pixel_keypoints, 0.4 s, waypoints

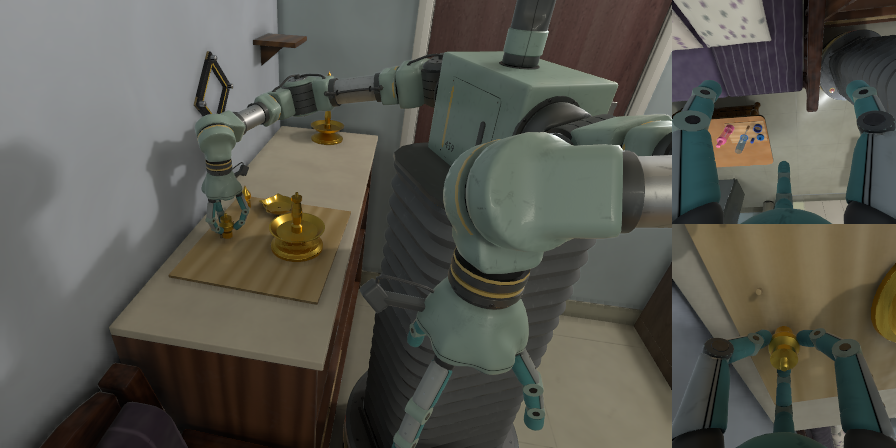R -280 0 1057, -4 84 54, 56 46 -69, 32, tips 0 -24 147, 21 13 147, -20 11 146. L 116 177 426, -4 84 54, -27 -53 81, 142, tips 0 82 147, 71 -41 147, -71 -41 147. Base. Camera 624, 5 -84 -53

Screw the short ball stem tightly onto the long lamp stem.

R395397457395460453404469466t500515494i482486490m516492492 L637628500578668500657867500 B500500500
